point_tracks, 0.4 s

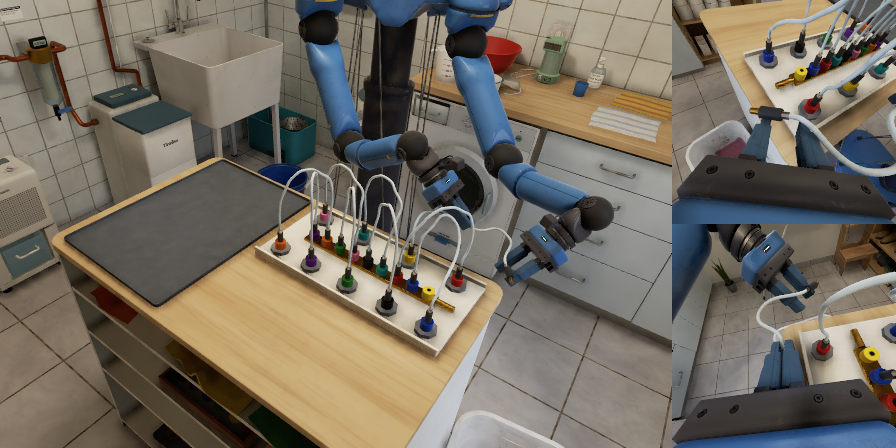R 311 -4 1165, 58 81 1, -61 45 -65, 6. L 384 110 1100, -77 60 21, -24 -59 77, 36. Base. Camera 820, 5 -80 -60
0: (436.3, 180.5, 1.163)
1: (467.8, 219.0, 1.173)
2: (463.1, 223.8, 1.157)
10: (551.8, 240.6, 1.075)
11: (499.4, 263.9, 1.121)
12: (512.1, 280.4, 1.078)
base: (0.000, 0.000, 0.000)

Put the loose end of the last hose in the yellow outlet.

0: (432.7, 174.2, 1.172)
1: (468.0, 209.8, 1.174)
2: (463.3, 214.6, 1.157)
10: (549.2, 232.2, 1.110)
11: (498.4, 254.6, 1.158)
12: (510.2, 270.3, 1.115)
